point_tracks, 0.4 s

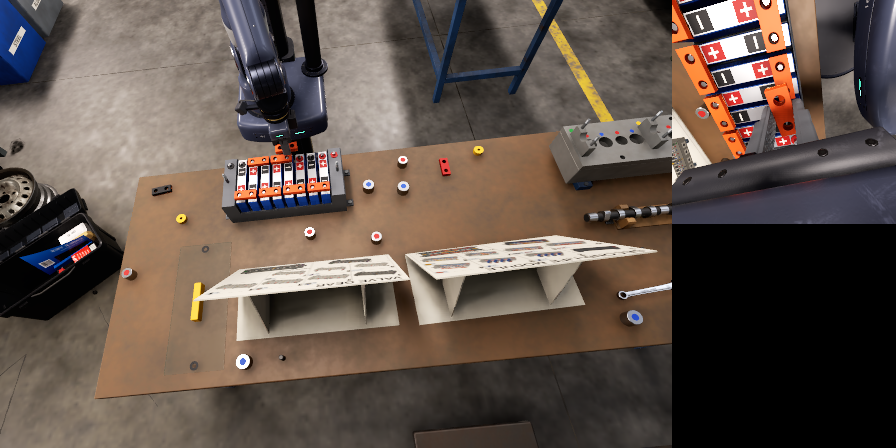R -138 -214 941, 6 44 89, -17 -88 45, 23. Base. Camera 1756, -7 -44 -90
0: (275.4, 113.5, 0.834)
1: (285.8, 151.5, 0.932)
2: (284.2, 139.4, 0.951)
base: (0.000, 0.000, 0.000)

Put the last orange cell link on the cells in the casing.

0: (295.6, 117.5, 0.858)
1: (302.9, 151.0, 0.960)
2: (302.6, 145.4, 0.969)
